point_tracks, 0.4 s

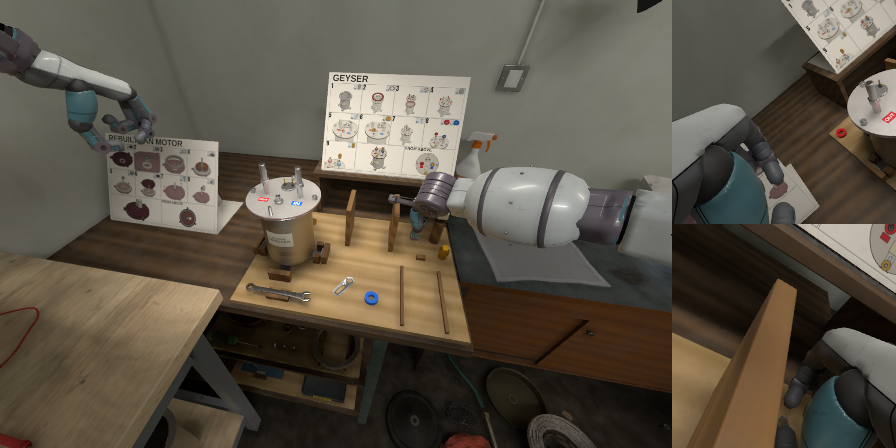R 257 25 828, 0 76 65, 35 -60 72, 11, tips 24 36 133, 26 80 136, 9 54 93. L -410 -154 507, -1 77 64, -38 59 -71, 11, tips 24 -36 133, 26 -80 135, 9 -54 93. Base. Head 11 40. Camera 578, 0 -77 -64
0: (421.8, 200.5, 0.750)
1: (413.0, 233.7, 0.817)
2: (414.2, 227.8, 0.839)
3: (0.024, 0.036, 0.133)
4: (0.026, 0.080, 0.136)
5: (0.009, 0.054, 0.093)
10: (93.8, 78.1, 0.430)
11: (122.5, 149.1, 0.496)
12: (137.2, 143.3, 0.518)
13: (0.024, -0.036, 0.133)
14: (0.026, -0.080, 0.135)
15: (0.009, -0.054, 0.093)
base: (0.000, 0.000, 0.000)
head: (0.189, 0.694)

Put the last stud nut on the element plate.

0: (421.6, 202.8, 0.756)
1: (412.9, 235.6, 0.822)
2: (414.1, 229.6, 0.844)
5: (0.009, 0.054, 0.092)
10: (94.0, 78.0, 0.431)
11: (122.7, 149.0, 0.497)
12: (137.3, 143.2, 0.518)
